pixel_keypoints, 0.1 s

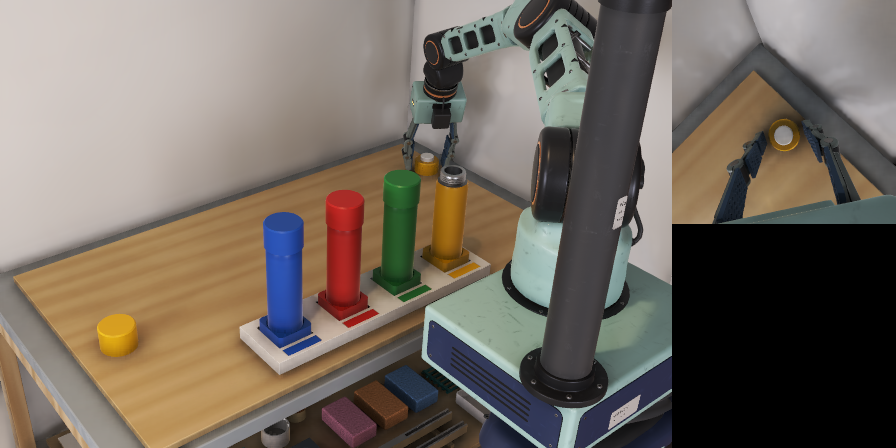R 186 -134 1816, -5 65 76, 99 -4 11, 64. Base. Camera 864, 1 -86 -52

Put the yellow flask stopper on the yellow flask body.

R598335500574402501605400499 B500500500
